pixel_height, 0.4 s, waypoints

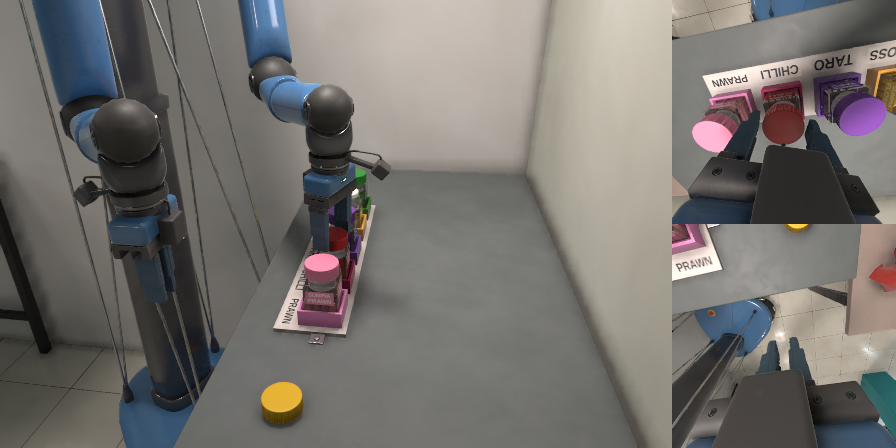R -252 399 603, 0 100 0, -16 0 -99, 17. L -18 434 814, 0 100 0, 49 0 87, 66. Base. Camera 541, -1 45 89, 100 2 0

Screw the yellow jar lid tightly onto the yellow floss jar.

R198299140500471500540 L337208145500485500500 B500500500
